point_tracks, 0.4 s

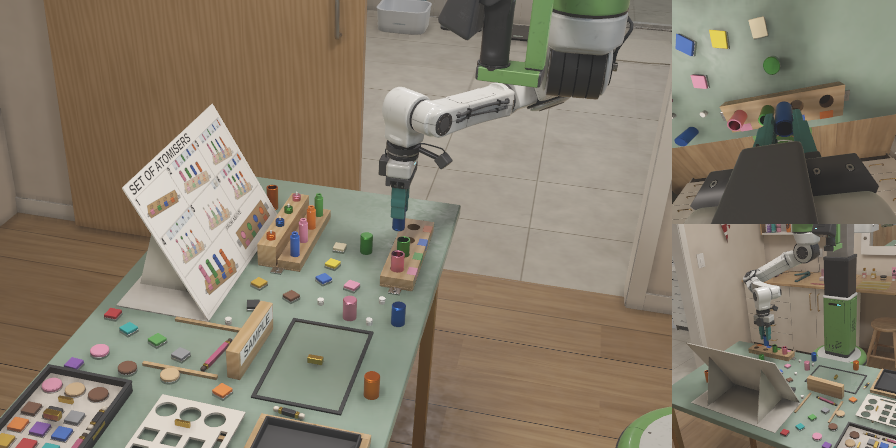R 133 -32 1876, -2 87 49, 26 -47 84, 25. Base. Camera 1804, 2 -87 -49
0: (401.9, 155.7, 1.817)
1: (396.4, 212.9, 1.857)
2: (400.6, 202.9, 1.895)
base: (0.000, 0.000, 0.000)

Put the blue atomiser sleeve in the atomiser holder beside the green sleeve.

0: (410.8, 163.7, 1.845)
1: (406.4, 217.0, 1.896)
2: (408.2, 212.6, 1.913)
